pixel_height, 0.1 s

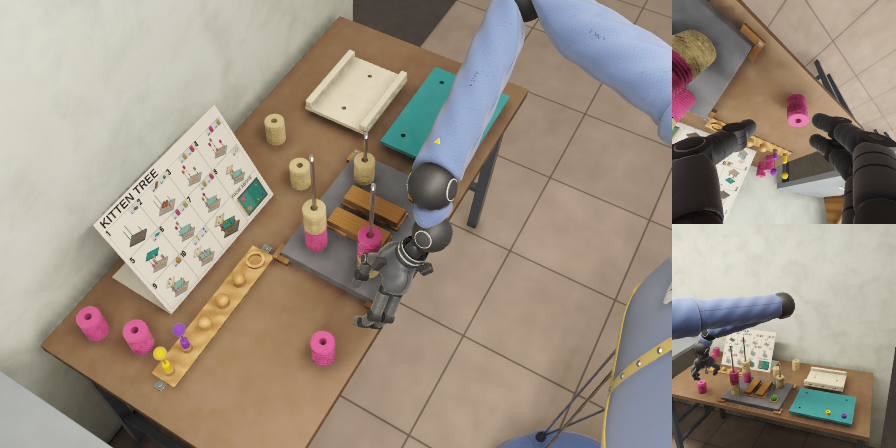R 42 1328 707, -48 87 -8, 15 -1 -99, 71, tips 0 -48 176, 15 46 178, -15 46 177. Base. Camera 1501, -1 83 56, 100 1 0

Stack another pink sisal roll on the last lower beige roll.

R348317146500500501501t500500500i500500500m500500500 B500500500
